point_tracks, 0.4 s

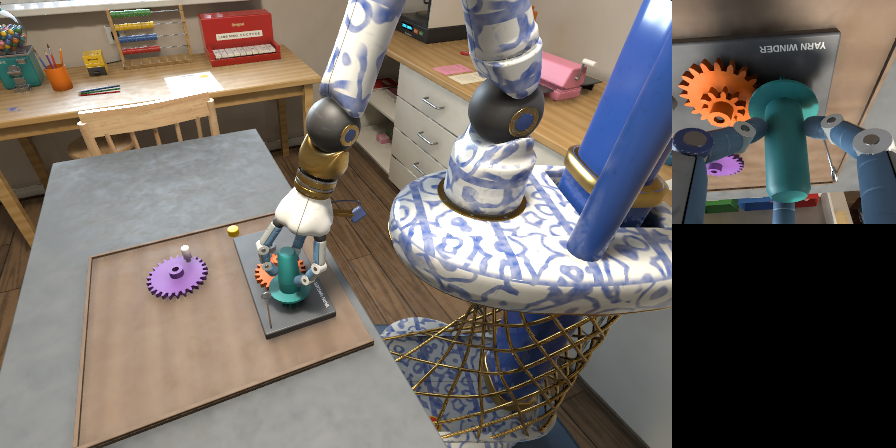R -79 74 659, -30 83 47, -15 45 -88, 35, tips 0 -25 146, 23 14 146, -21 12 146. Base. Camera 570, 0 -78 -63
0: (306.7, 205.9, 0.603)
1: (291.4, 258.8, 0.683)
2: (283.0, 276.8, 0.635)
3: (0.000, -0.025, 0.146)
4: (0.023, 0.014, 0.146)
5: (-0.021, 0.012, 0.146)
base: (0.000, 0.000, 0.000)

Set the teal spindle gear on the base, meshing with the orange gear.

0: (306.5, 206.0, 0.603)
1: (292.7, 255.9, 0.692)
2: (281.3, 280.4, 0.627)
3: (0.000, -0.037, 0.146)
4: (0.034, 0.019, 0.146)
5: (-0.032, 0.019, 0.146)
